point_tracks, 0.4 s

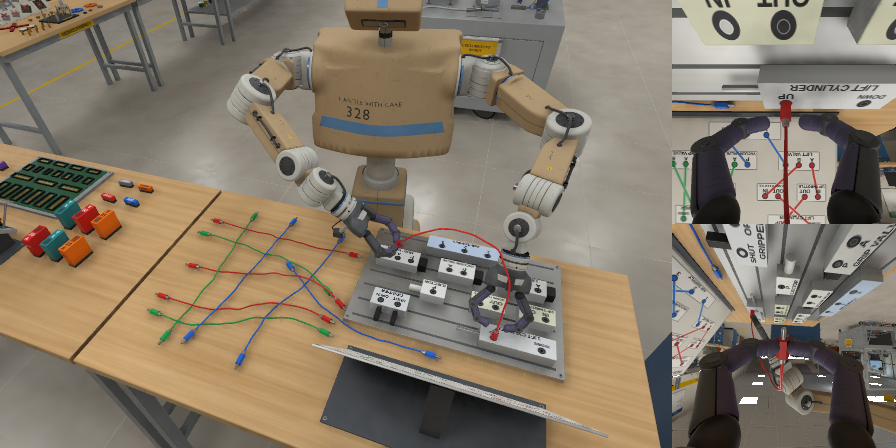R 146 52 958, 79 56 24, 26 -66 70, 7, tips 0 -12 130, 0 11 130. L 351 232 910, -16 96 21, 95 21 -24, 30, tips 0 24 130, 0 -23 131. Base. Camera 871, -4 -73 -68
0: (357.5, 216.3, 0.930)
1: (396.9, 249.7, 0.949)
2: (398.7, 241.6, 0.967)
3: (0.000, -0.012, 0.130)
4: (0.000, 0.011, 0.130)
10: (507.8, 277.4, 0.885)
11: (506.0, 331.5, 0.904)
12: (482.5, 325.3, 0.916)
13: (0.000, 0.024, 0.130)
14: (0.000, -0.023, 0.131)
base: (0.000, 0.000, 0.000)

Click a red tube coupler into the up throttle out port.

0: (357.8, 216.1, 0.930)
1: (397.4, 248.4, 0.951)
2: (398.7, 242.4, 0.965)
3: (0.000, 0.001, 0.121)
4: (0.000, -0.012, 0.112)
10: (524.8, 240.7, 0.903)
11: (516.1, 294.2, 0.923)
12: (494.0, 286.9, 0.929)
14: (0.000, -0.022, 0.131)
